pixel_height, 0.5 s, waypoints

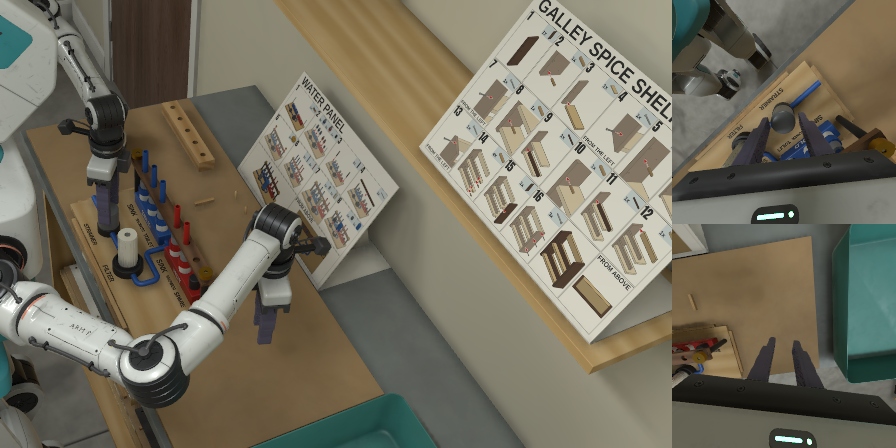R 60 1248 998, 0 100 0, 21 -1 -98, 32. L -280 1358 1369, 0 100 0, 8 0 100, 54. Base. Camera 1452, 11 69 71, 99 -15 0

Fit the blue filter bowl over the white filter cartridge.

R262328204 L107199117500480500500 B500500500
